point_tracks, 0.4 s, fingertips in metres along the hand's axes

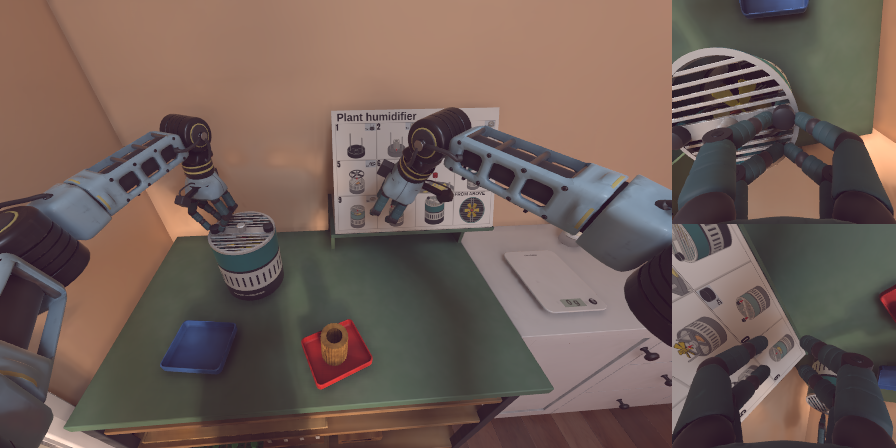R 109 -41 589, -20 41 89, -39 80 -45, 32, tips 19 -24 131, 19 24 131, -19 24 131, -19 -24 131. L -293 -6 657, 0 78 63, -99 -10 13, 19, tips 18 17 130, 19 -18 131, -19 -6 127, -19 6 127. Base. Head 16 39. Camera 1424, 0 -78 -63
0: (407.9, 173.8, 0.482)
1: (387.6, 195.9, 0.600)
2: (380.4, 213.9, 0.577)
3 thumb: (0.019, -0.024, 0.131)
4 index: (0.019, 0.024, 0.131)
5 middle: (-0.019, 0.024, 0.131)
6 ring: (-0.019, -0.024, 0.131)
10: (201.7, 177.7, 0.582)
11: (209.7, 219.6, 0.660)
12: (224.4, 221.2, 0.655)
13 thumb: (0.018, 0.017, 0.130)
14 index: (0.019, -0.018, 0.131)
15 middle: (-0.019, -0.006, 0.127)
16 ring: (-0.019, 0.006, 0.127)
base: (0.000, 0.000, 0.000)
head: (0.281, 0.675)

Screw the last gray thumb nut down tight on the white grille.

0: (407.8, 173.8, 0.481)
1: (387.5, 195.9, 0.600)
2: (380.3, 213.9, 0.576)
5 middle: (-0.019, 0.023, 0.131)
6 ring: (-0.019, -0.023, 0.131)
10: (206.5, 179.8, 0.573)
11: (221.1, 220.1, 0.657)
12: (221.7, 225.9, 0.640)
13 thumb: (0.018, 0.007, 0.127)
14 index: (0.019, 0.000, 0.124)
15 middle: (-0.019, -0.002, 0.125)
16 ring: (-0.019, 0.002, 0.125)
